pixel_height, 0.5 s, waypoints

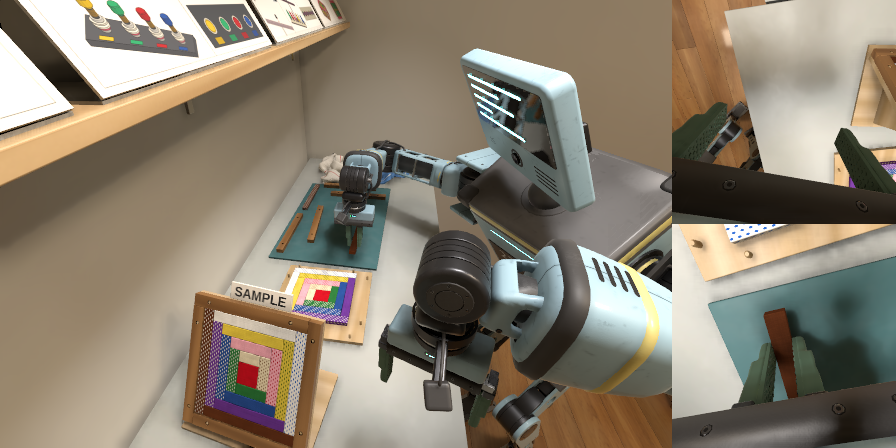R 37 607 828, 0 100 0, -98 0 22, 19. L 110 440 256, 0 100 1, -86 0 51, 110. Base. Camera 666, -2 55 84, 100 3 0

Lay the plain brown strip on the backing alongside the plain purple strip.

R353251089500500500494 L427391226500500501500 B500500500
